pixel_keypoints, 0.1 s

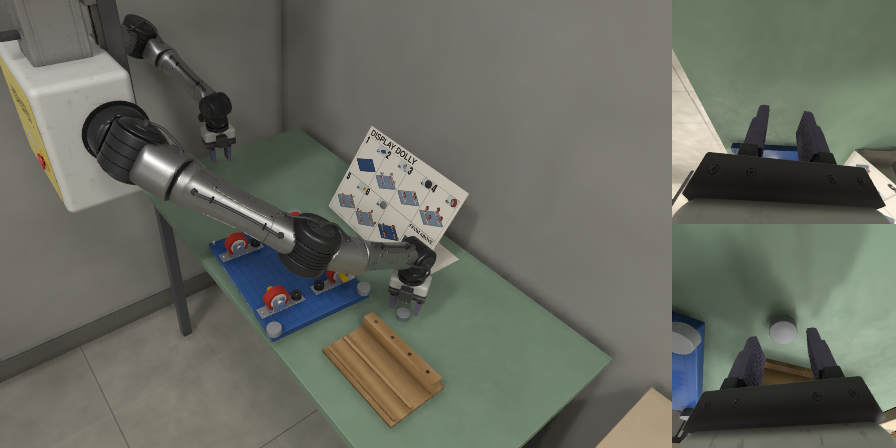R 181 209 1341, -6 77 64, 93 27 -25, 53. L -371 -218 1655, -6 77 63, 88 -26 39, 36. Base. Camera 1052, 6 -77 -63

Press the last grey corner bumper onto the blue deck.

R574575508 L381348500 B500500500
